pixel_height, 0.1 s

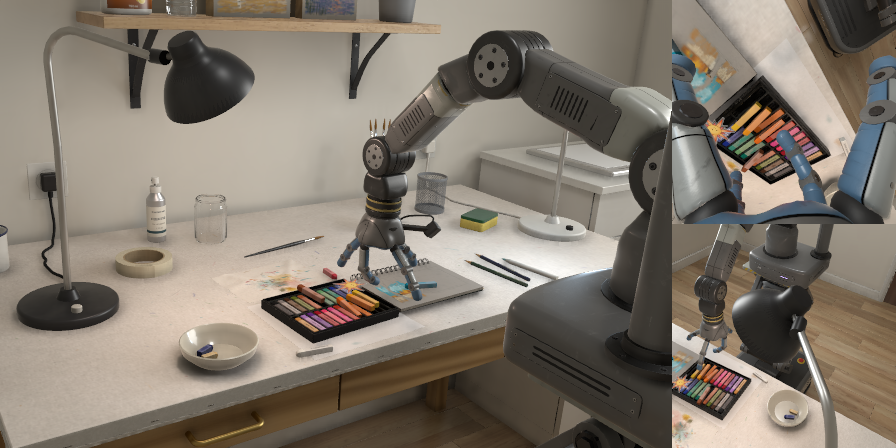R 93 479 1145, -3 100 3, -73 0 -68, 82, tips 0 -97 106, 96 0 108, 0 -2 116, -86 0 116. Camera 560, 2 31 95, 100 -5 0

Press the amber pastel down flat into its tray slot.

R375287065501499501499t500499499i502500498m500500500r500500500
